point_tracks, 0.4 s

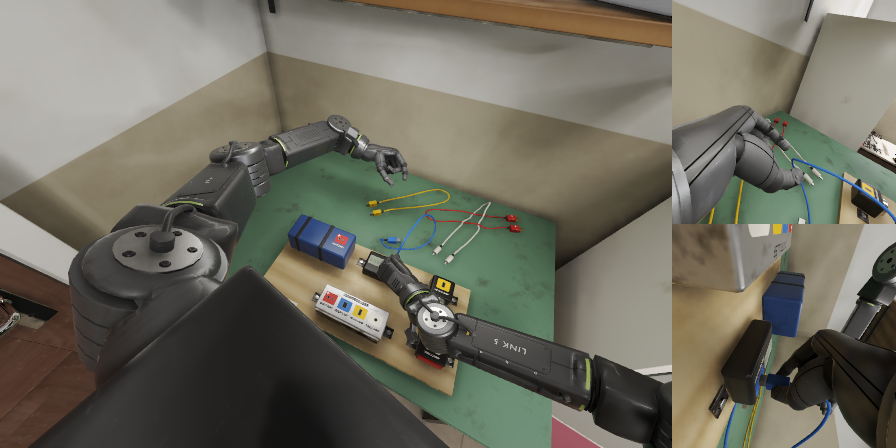R 143 99 630, 29 -29 91, -87 -48 12, 1, tips 10 29 104, 14 48 106, 5 38 53, -8 36 47, -18 35 43. L 160 -116 654, 40 91 -6, -91 39 -18, 15, tips 13 -20 105, 13 -59 105, 5 -36 62, -8 -34 55, -18 -33 49. Base. Head 40 53. Camera 636, 0 -60 -80
0: (387.4, 287.9, 0.521)
1: (396.1, 264.7, 0.629)
2: (388.6, 260.5, 0.632)
3: (0.010, 0.029, 0.104)
4: (0.014, 0.048, 0.106)
5: (0.005, 0.038, 0.053)
6: (-0.008, 0.036, 0.047)
7: (-0.018, 0.035, 0.043)
10: (377.5, 137.0, 0.662)
11: (390.6, 180.6, 0.651)
12: (402.3, 175.8, 0.658)
13: (0.013, -0.020, 0.105)
14: (0.013, -0.059, 0.105)
15: (0.005, -0.036, 0.062)
16: (-0.008, -0.034, 0.055)
17: (-0.018, -0.033, 0.049)
base: (0.000, 0.000, 0.000)
head: (0.703, 0.928)

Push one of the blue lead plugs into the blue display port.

0: (390.4, 292.2, 0.530)
1: (396.1, 267.4, 0.639)
2: (389.3, 263.3, 0.640)
3: (0.016, 0.056, 0.092)
4: (0.019, 0.021, 0.092)
6: (-0.009, 0.035, 0.047)
7: (-0.018, 0.034, 0.043)
13: (0.013, -0.019, 0.105)
16: (-0.009, -0.034, 0.055)
